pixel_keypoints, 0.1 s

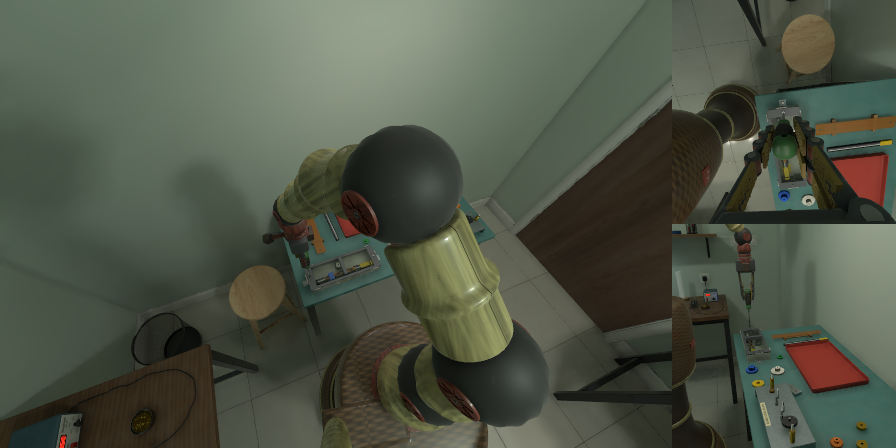R -112 116 849, 0 55 84, -28 -80 53, 31. Base. Camera 1741, 0 -55 -83

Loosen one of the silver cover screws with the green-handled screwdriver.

R462525505468554515465547495 B500500500
